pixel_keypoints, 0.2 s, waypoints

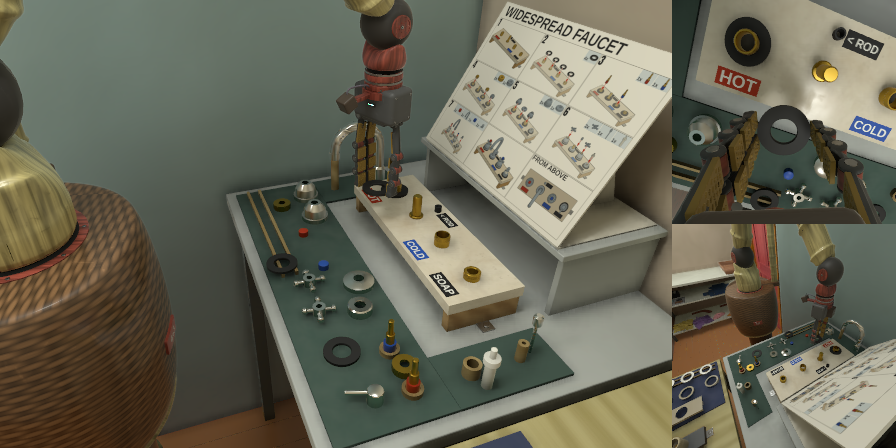R 78 -81 976, 0 84 54, 67 40 -62, 55. Camera 599, -1 -84 -55

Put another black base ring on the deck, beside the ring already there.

R558336496543417498567440495
